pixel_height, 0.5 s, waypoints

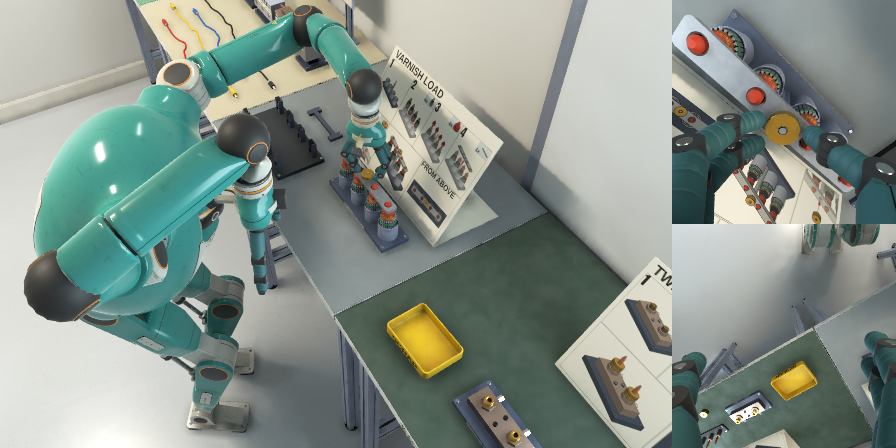R -145 782 614, 0 100 0, 1 0 100, 126, tips 0 -75 146, 12 74 147, -12 74 147. L 35 998 1009, 3 100 -1, -93 3 36, 31, tips 0 24 146, 12 -24 147, -12 -23 147. Base. Camera 1144, -3 76 65, 100 4 0

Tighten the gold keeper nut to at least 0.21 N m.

R265247362 L366169145499366500501t500501500i500500500m500500500 B500500500
